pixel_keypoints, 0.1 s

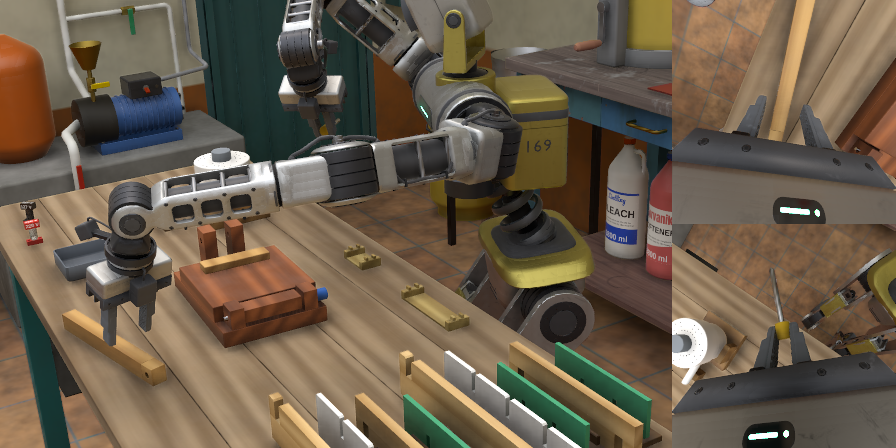R -21 -176 1880, 21 59 78, 96 5 -29, 17. L -301 151 1462, -15 81 56, 74 -29 61, 48. Base. Camera 1572, -6 -93 -37

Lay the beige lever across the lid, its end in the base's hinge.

R473291500483357499493358501 L296575506314658505274684506 B500500500
